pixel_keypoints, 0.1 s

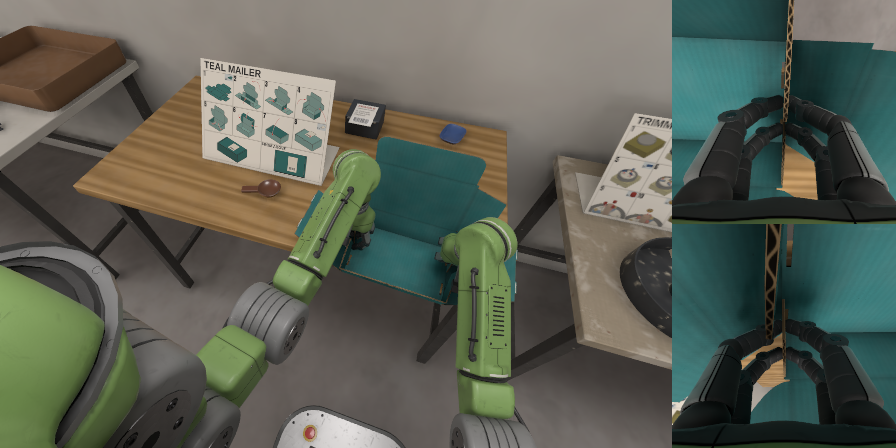R 289 75 782, 15 16 98, -95 -25 18, 0, tips 18 -6 146, 18 7 147, -18 6 146, -18 -7 145. L 45 39 814, 3 54 84, -94 -27 20, 0, tips 18 7 146, 18 -7 146, -18 -7 146, -18 8 146. Base. Camera 1502, 0 -60 -80

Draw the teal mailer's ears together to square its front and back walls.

R627538504619547504611543504t500516491i500477487m500479489r500519490 L518484520514522518521525518t500494497i500508497m500509496r500490496 B500500500
